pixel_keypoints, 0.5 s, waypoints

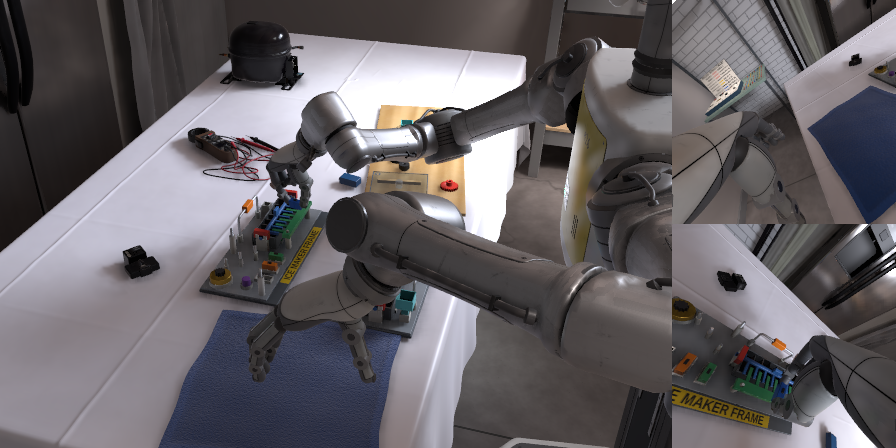R -81 -48 1512, 16 75 64, -85 -23 48, 11, tips 16 33 134, 16 70 135, 7 48 68, -11 47 60. L -23 163 889, 1 84 54, 99 7 -13, 104, tips 9 10 133, 25 -112 135, 6 -113 135, -11 -113 131. Base. Camera 875, -1 -84 -54

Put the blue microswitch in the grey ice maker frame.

R412463411433535422422533417t500526490i505474491m500500500r500499500 L477585500532714500429699500 B500500500
